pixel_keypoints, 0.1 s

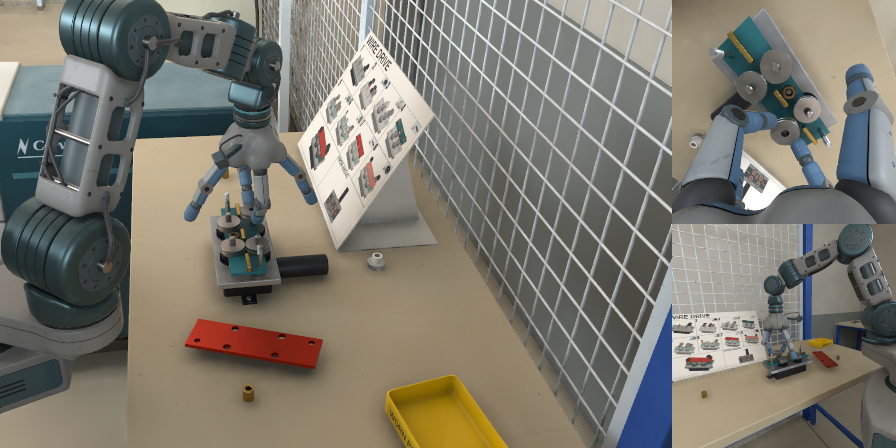R -140 -29 1260, -6 84 54, -35 -53 78, 34, tips 0 -26 157, 106 0 152, 0 27 157, -103 0 153. Base. Camera 773, 6 -84 -54

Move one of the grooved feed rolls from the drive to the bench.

R417365491421469496415451487t500509496i494500504m500486494r506500503 B500500500
